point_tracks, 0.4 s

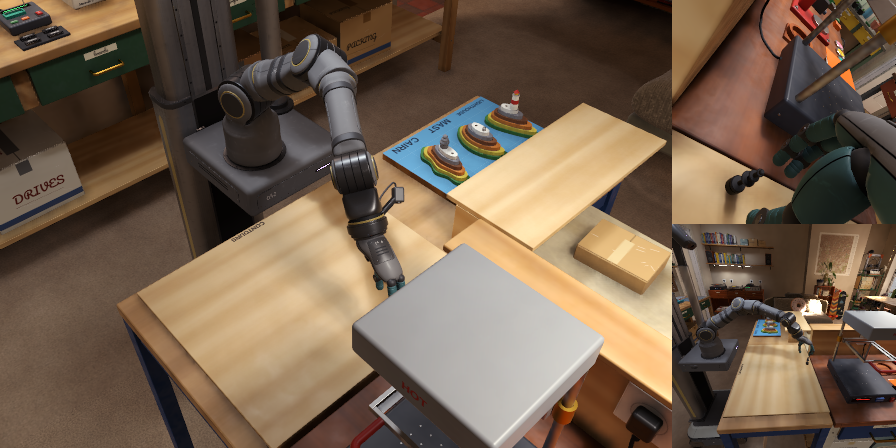R 85 119 1067, 2 72 69, 39 63 -67, 39, tips 13 13 105, 18 65 105, 3 66 106. Base. Camera 916, -2 -73 -69
0: (389.0, 244.0, 0.984)
1: (378.1, 282.2, 1.087)
2: (394.0, 307.4, 1.047)
3: (0.013, 0.013, 0.105)
4: (0.018, 0.065, 0.105)
5: (0.003, 0.066, 0.106)
base: (0.000, 0.000, 0.000)

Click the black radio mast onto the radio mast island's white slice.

0: (396.4, 275.2, 1.007)
1: (385.7, 309.9, 1.110)
2: (401.4, 335.7, 1.070)
